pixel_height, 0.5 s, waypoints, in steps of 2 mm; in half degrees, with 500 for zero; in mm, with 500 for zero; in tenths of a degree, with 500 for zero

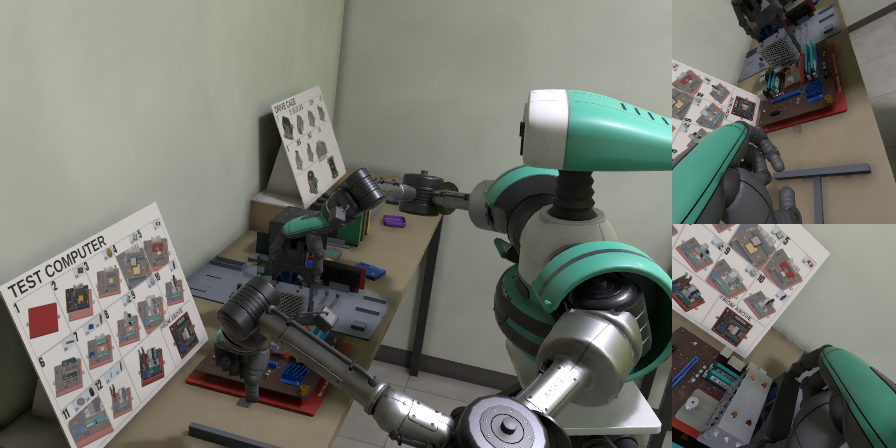R -28 569 1232, -7 100 2, -95 -8 29, 51, tips 15 2 125, 15 91 125, 6 45 63, -10 42 56, -21 39 54. L -68 599 864, 1 100 0, 15 0 -99, 8, tips 17 -31 106, 18 -64 108, 6 -44 74, -10 -40 66, -22 -39 60. Base. Camera 1565, 3 35 94, 100 -10 0

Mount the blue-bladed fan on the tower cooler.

R293275492500500500485t501521499i501479500m500500500r500500499l501500500 L250390483t499500500i500500500m500500500r500500500l500500500 B500500500
